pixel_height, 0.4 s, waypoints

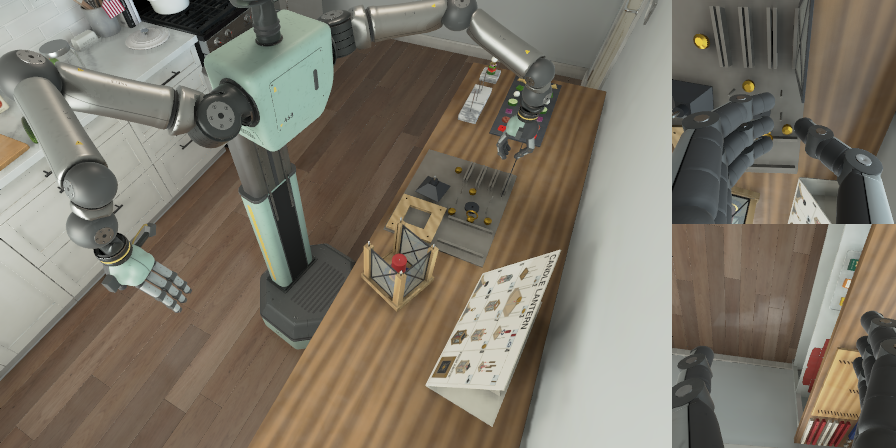R -448 764 415, 0 100 0, 97 -1 -25, 126, tips 0 -75 145, 23 74 147, 0 74 147, -23 74 147. L 530 962 1001, -2 100 1, 85 2 -52, 18, tips 0 19 145, 23 -17 146, 0 -17 147, -23 -17 147. Base. Camera 1188, -5 80 60, 100 6 0

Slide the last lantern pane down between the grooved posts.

R150290424500500500500m500500500r500500500 L522141219499494497499t500500500i500500500m500500500r500500500 B500500500
